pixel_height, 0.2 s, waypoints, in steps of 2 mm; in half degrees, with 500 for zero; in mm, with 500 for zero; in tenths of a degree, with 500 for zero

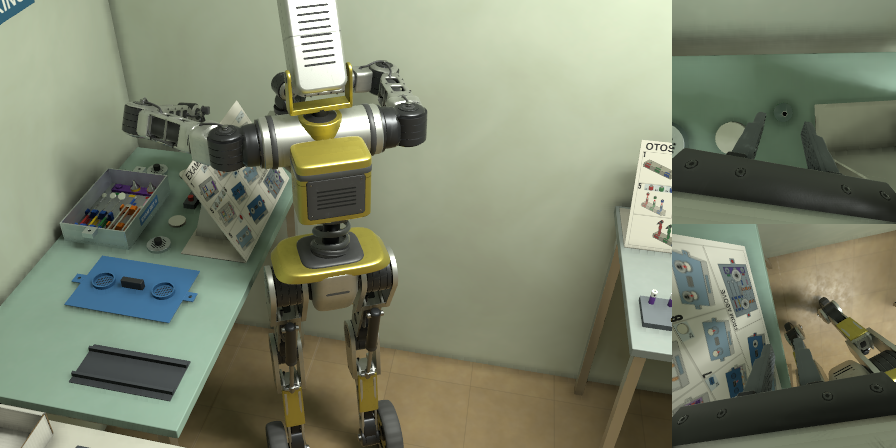R -147 1084 1750, 0 100 0, 98 0 -18, 26. L -415 1223 1951, 16 94 30, 88 0 -48, 46. Base. Camera 2105, -1 61 79, 100 1 0

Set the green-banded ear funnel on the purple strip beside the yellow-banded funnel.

R288152511 L210158439500500500500 B500500500
